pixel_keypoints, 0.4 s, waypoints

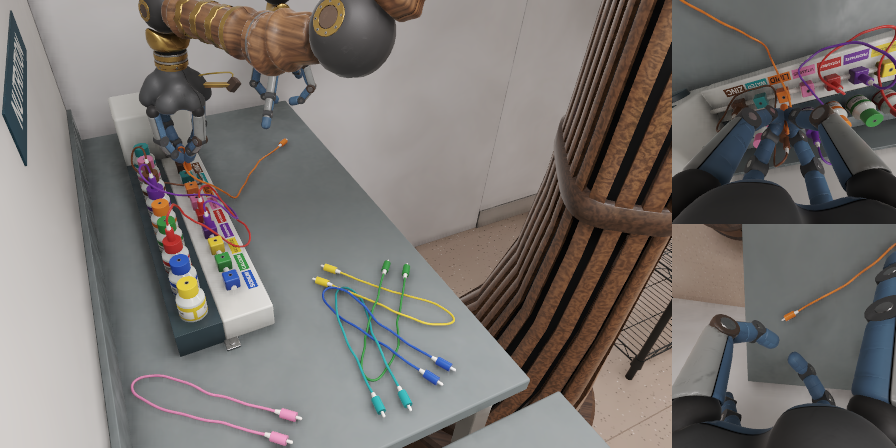R -133 -308 1313, -1 78 63, -98 -13 16, 26, tips 0 -23 163, 144 0 159, 0 22 163, -146 0 158. L -311 -146 1051, -6 80 60, 82 38 -43, 0, tips 0 12 178, 10 -1 178, 3 -8 180, -10 0 179. Base. Camera 1562, 1 -78 -63

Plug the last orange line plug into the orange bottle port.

R444250500457321500438318501t500500501i502500498m500500500r500500500 L341309501351394502346391499t500487492i480501487m497523484r522500486 B500500500
